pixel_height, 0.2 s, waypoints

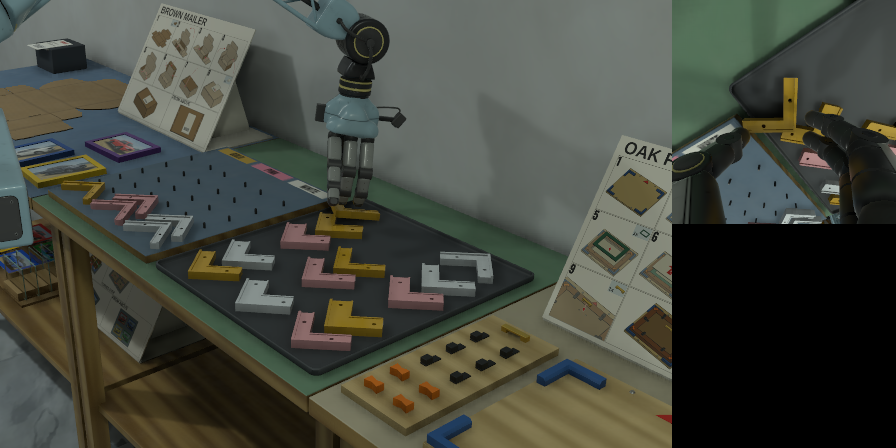R 13 625 1612, -13 99 -8, 11 -6 -99, 71, tips 0 -58 176, 30 36 179, 0 36 179, -30 126 156. Base. Camera 693, 0 40 92, 100 -1 0

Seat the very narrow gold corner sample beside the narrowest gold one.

R340185070500500500514t500502500i500518499m500518499r500499501 B500500500
